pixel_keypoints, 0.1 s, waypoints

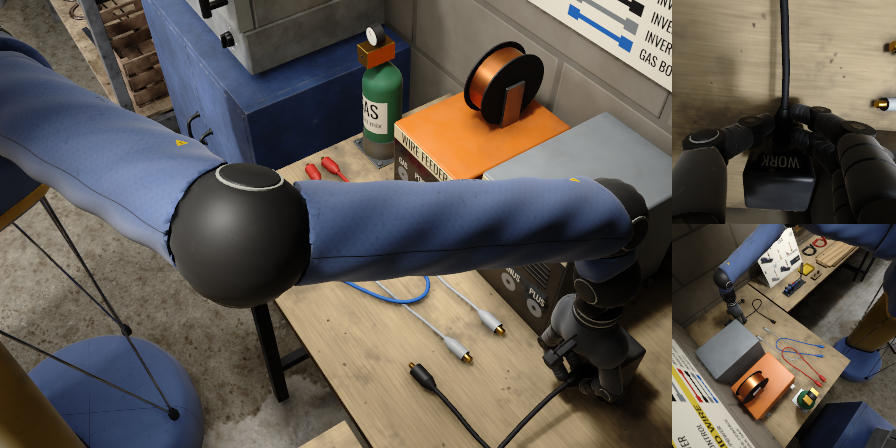R 364 226 1024, 14 62 77, -53 -61 58, 16, tips 0 -22 176, 15 15 178, -15 18 177. Base. Camera 1011, -6 -66 -75

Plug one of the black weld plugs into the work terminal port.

R750662500744728505734713496t500518493i500485494m500485494 B500500500
